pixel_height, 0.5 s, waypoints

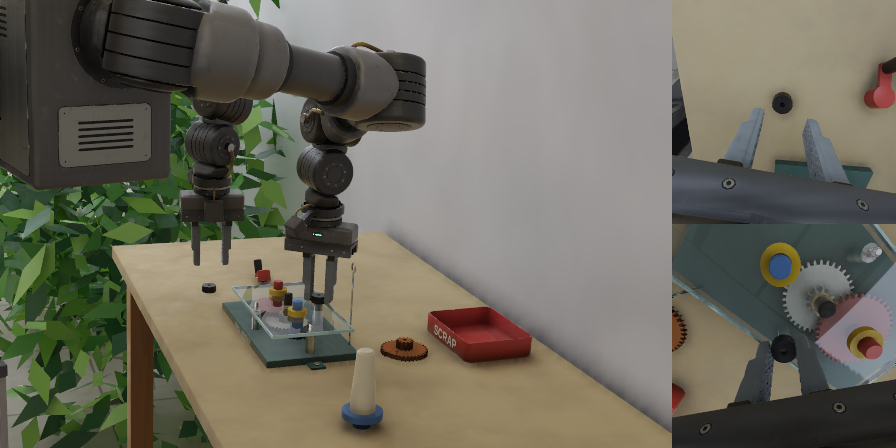R -1 562 1630, 0 100 0, -96 0 28, 23. L -198 563 1802, 1 100 0, 97 0 24, 40. Base. Camera 627, 1 26 97, 100 -5 0

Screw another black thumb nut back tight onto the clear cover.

R318293065500502500517 L209270038500500501500 B500500500
